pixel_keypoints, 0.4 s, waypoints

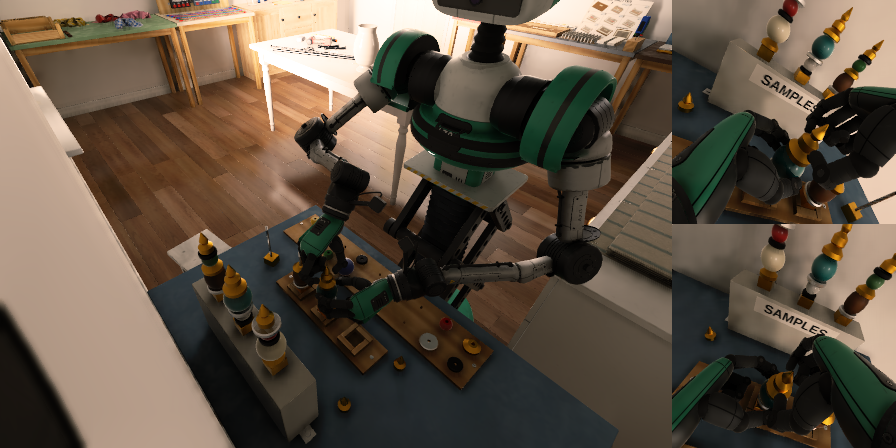R -20 118 732, 13 88 46, -80 37 -48, 20, tips 17 22 106, 17 72 108, 7 43 74, -10 40 66, -22 39 59. L -18 149 754, -82 -5 57, 49 -58 65, 38, tips 15 -16 125, 24 -70 125, 6 -69 125, -10 -43 56, -22 -42 51. Base. Camera 702, 1 -76 -66

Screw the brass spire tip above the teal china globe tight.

R477513489495570508485592491t500500500i500500500m500500499r500500500l500501499 L539614499496589493486610506t504468492i498517495m500513495r500500500l501501501 B500500500
